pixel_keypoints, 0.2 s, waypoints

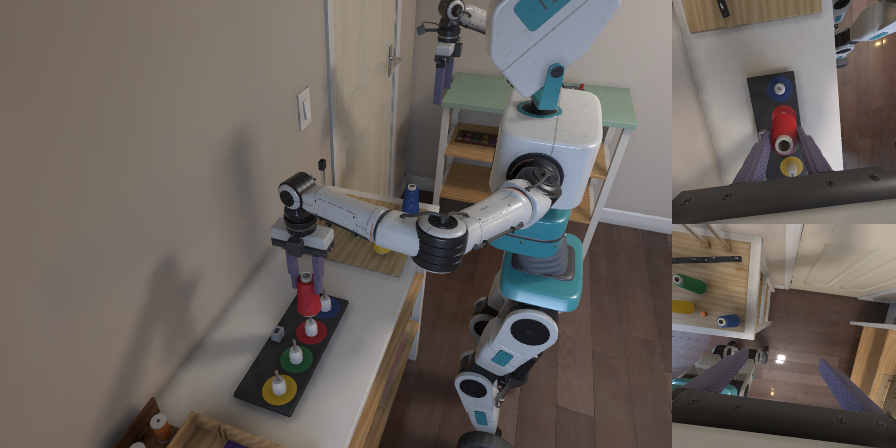R 350 -432 1550, 3 80 60, 39 -56 73, 128. L -67 140 1092, 3 80 60, 93 20 -32, 46. Base. Camera 947, -3 -80 -60

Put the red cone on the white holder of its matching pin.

R608248500 L467536508482599508460590506 B500500500
